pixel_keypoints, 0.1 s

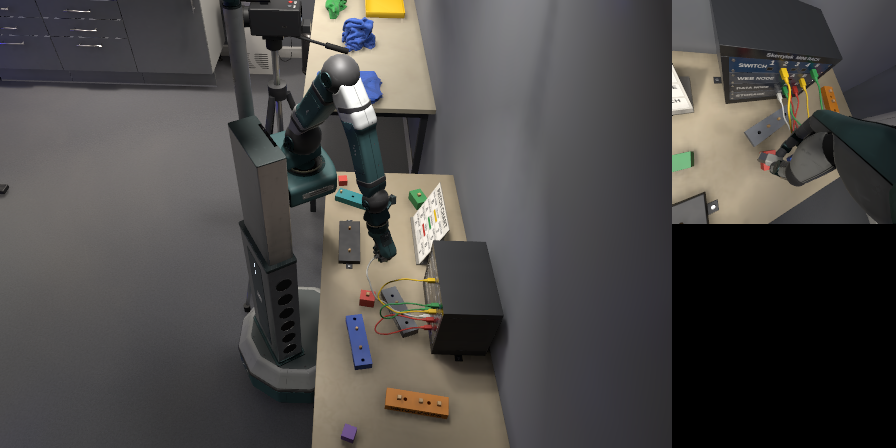R 133 96 1580, -23 37 90, 52 83 -21, 0, tips 15 36 124, 17 58 125, 7 45 63. Base. Camera 1423, 2 -69 -73

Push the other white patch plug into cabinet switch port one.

R551523490546544491548548491t504528487i505469484 B500500500
